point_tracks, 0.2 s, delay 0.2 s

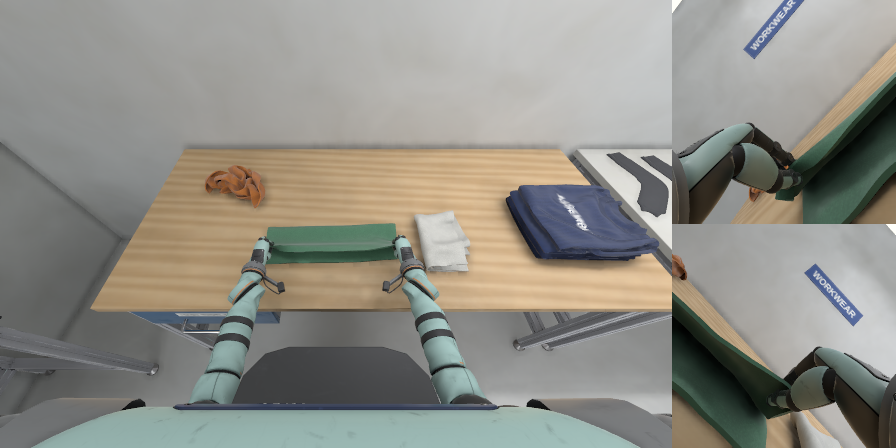R 190 63 798, -4 -9 100, -6 -99 -9, 0, tips 14 31 106, 14 43 105, 2 39 106. L -213 69 794, 1 -9 100, 0 100 9, 1, tips 14 -28 106, 20 -42 105, 2 -41 106. Base. Head 0 53. Camera 1529, 0 -60 -80
0: (405.9, 249.6, 0.679)
1: (393.8, 245.4, 0.799)
2: (393.5, 239.3, 0.797)
3: (0.014, 0.031, 0.106)
4: (0.014, 0.043, 0.105)
5: (0.002, 0.039, 0.106)
10: (256.9, 251.9, 0.675)
11: (269.0, 247.4, 0.795)
12: (268.8, 241.0, 0.793)
13: (0.014, -0.028, 0.106)
14: (0.020, -0.042, 0.105)
15: (0.002, -0.041, 0.106)
base: (0.000, 0.000, 0.000)
head: (0.000, 0.920)

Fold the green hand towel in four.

0: (405.4, 250.6, 0.682)
1: (393.4, 246.3, 0.802)
2: (393.2, 240.2, 0.800)
3: (0.014, 0.051, 0.099)
4: (0.016, 0.030, 0.101)
5: (0.004, 0.033, 0.102)
10: (257.2, 252.8, 0.677)
11: (269.2, 248.1, 0.798)
12: (269.0, 242.0, 0.796)
13: (0.014, -0.048, 0.099)
14: (0.016, -0.030, 0.101)
15: (0.004, -0.034, 0.102)
